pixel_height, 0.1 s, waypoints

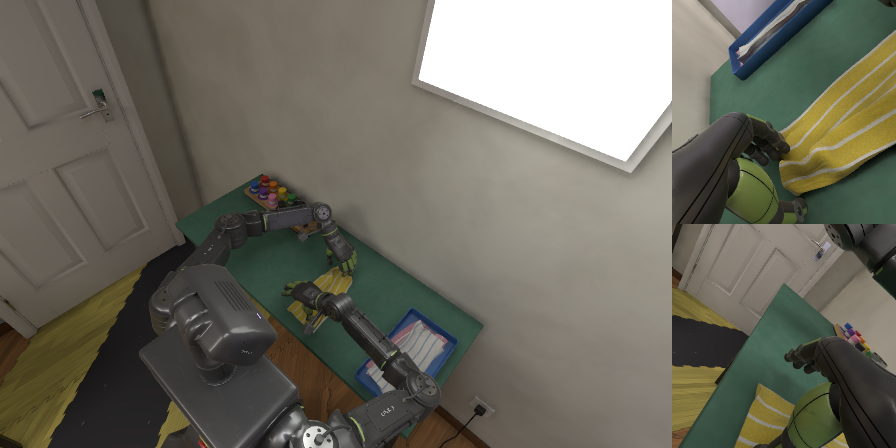R -77 1044 632, -24 95 20, -71 -31 63, 96, tips 17 -8 122, 21 106 124, 4 106 126, -13 107 122, -28 104 102. L 56 1047 791, 0 100 1, -74 0 68, 53, tips 15 -13 124, 21 -81 126, 4 -80 125, -12 -80 121, -28 -83 109. Base. Camera 1076, 3 72 69, 100 -5 0

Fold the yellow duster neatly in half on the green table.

R296304036500500500500t500499501i500500500m500500500r500500500l500500500 L337267030500498500501t500500500i500500500m500499501r499500500l500500500 B500500500
